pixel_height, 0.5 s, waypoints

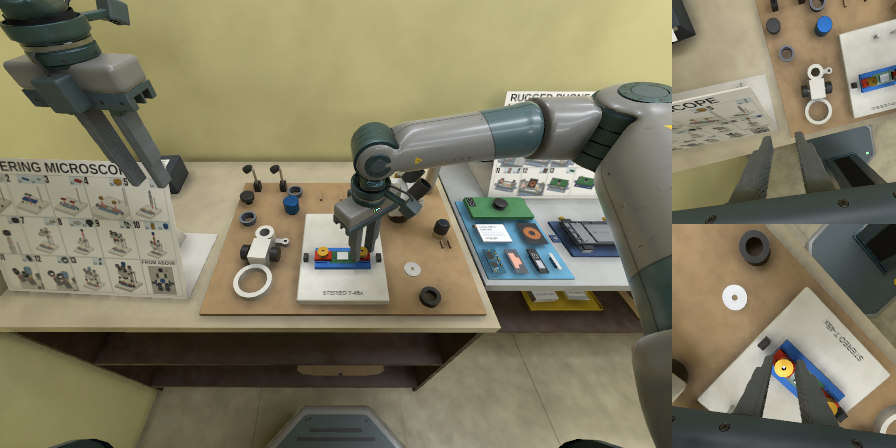R 60 489 358, 0 100 0, -81 0 -59, 32. L -296 260 333, 0 100 0, 99 0 -11, 32. Base. Head 0 48. Camera 560, 0 74 67, 100 0 0

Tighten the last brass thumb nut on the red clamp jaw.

R361249071501523500480 L148176300 B500500500 E499500
